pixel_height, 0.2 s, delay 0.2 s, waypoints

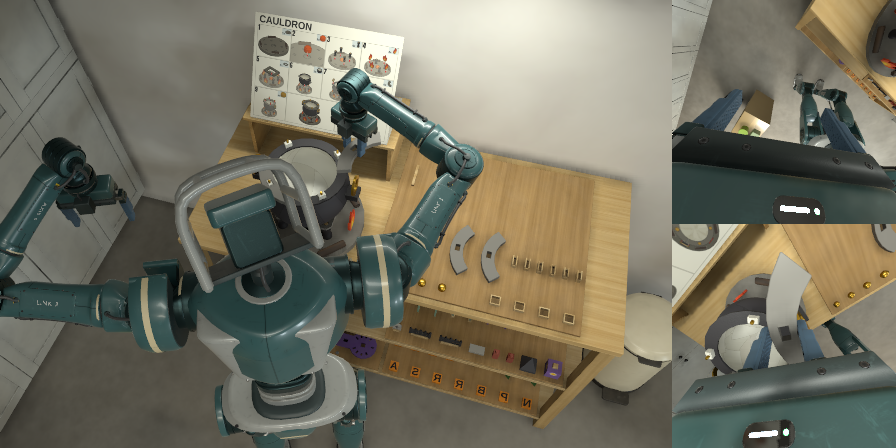R 5 1151 988, -1 100 -1, 75 0 -66, 36. L -552 1066 729, 0 100 0, 99 0 10, 110. Base. Camera 1469, -3 84 55, 100 4 0

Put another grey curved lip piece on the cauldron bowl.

R318133324500524500464 L103217403500500500500 B500500500
